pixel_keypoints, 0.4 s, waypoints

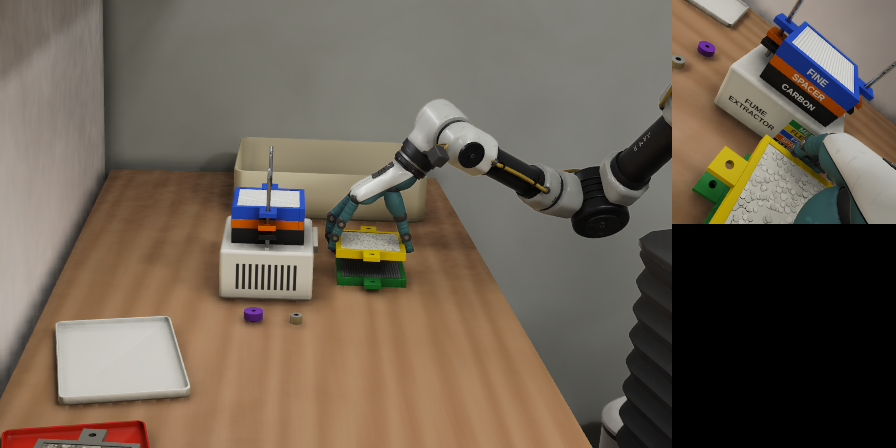R 56 33 1805, -5 96 27, -100 -4 -5, 96, tips 16 -14 122, 21 109 122, 4 108 124, -13 107 121, -28 103 103. Base. Camera 623, 5 -95 -30

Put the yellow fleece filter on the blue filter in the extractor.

R528329479559444480489439480t499533504i499482504m500490501r501494502l500500501 B500500500
